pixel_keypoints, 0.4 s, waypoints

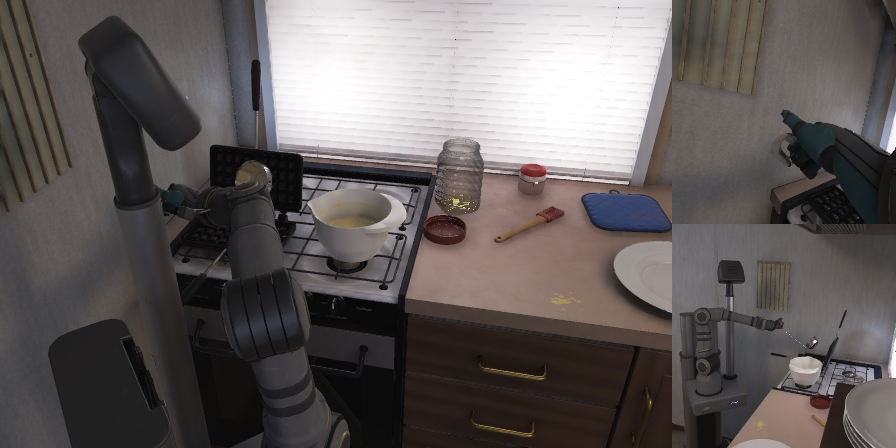R -312 -5 1074, -72 58 39, -35 -78 51, 0, tips 53 81 66, 19 36 48, 4 39 46. Camera 730, -3 -85 -52

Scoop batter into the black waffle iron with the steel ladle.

R372381503316435487316424490t501499500i500502498m500503498
